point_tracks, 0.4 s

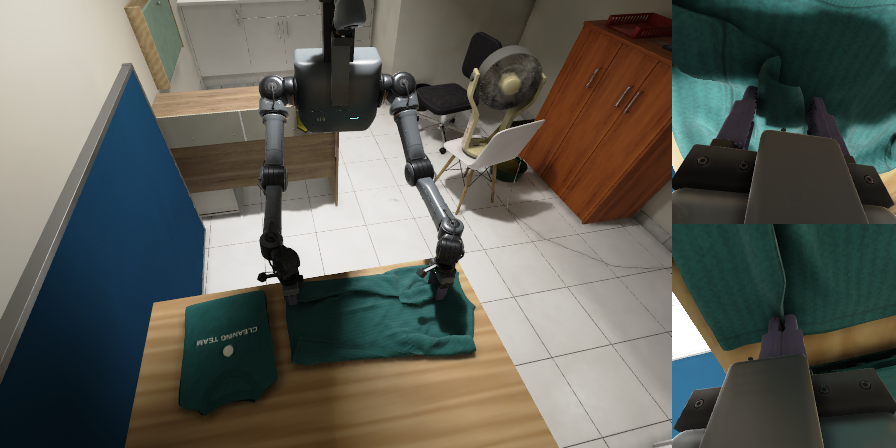R -152 268 1138, 1 73 68, 20 67 -72, 5. L 362 236 1172, 1 74 67, 19 66 -73, 56. Base. Camera 1838, 1 -67 -75
0: (288.3, 278.0, 1.056)
1: (291.5, 296.0, 1.147)
2: (292.2, 301.9, 1.129)
10: (441.9, 266.6, 1.091)
11: (439.2, 296.7, 1.144)
12: (430.5, 279.8, 1.199)
base: (0.000, 0.000, 0.000)

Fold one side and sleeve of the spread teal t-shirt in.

0: (288.2, 278.0, 1.056)
1: (291.5, 296.0, 1.147)
2: (292.2, 301.9, 1.129)
10: (441.7, 266.6, 1.091)
11: (438.6, 295.8, 1.147)
12: (430.8, 280.6, 1.197)
